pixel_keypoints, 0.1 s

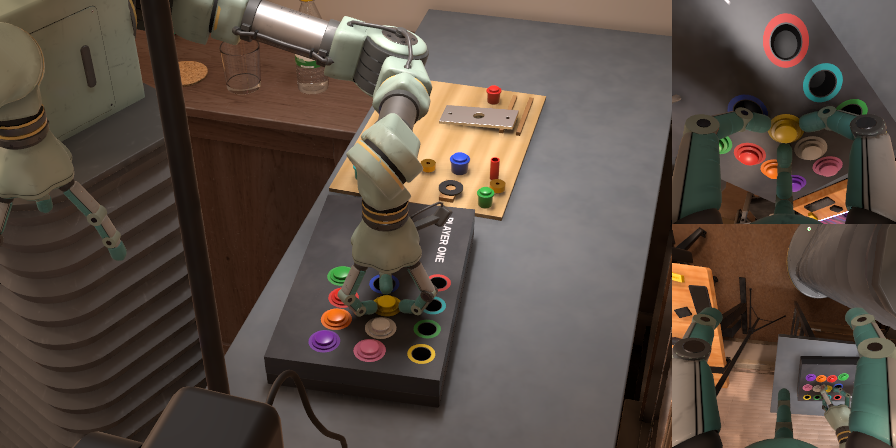R -331 21 1213, 4 79 62, 67 -48 57, 142, tips 0 -82 147, 71 41 147, -71 41 147. L 69 110 1426, 4 79 61, 87 27 -41, 35, tips 0 27 132, 21 -12 132, -22 -12 132. Base. Camera 1022, -5 -79 -61

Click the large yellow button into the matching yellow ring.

R193399500157579500271477500 L548515499568626498530607500t500497501i499500501m501500501 B500500500
